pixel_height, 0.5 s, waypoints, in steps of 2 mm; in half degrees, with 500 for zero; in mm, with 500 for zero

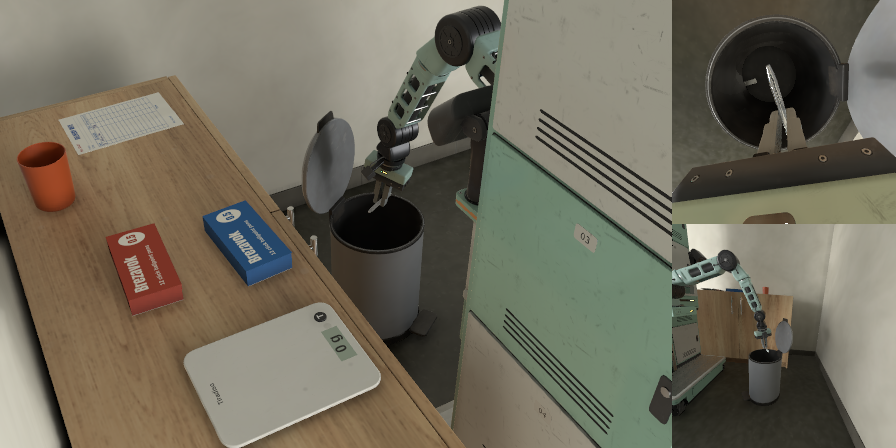R 92 1170 1539, -16 98 9, -86 -18 48, 9. Camera 1589, -1 63 78, 100 2 0

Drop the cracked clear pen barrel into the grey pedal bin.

R379213186500498500498
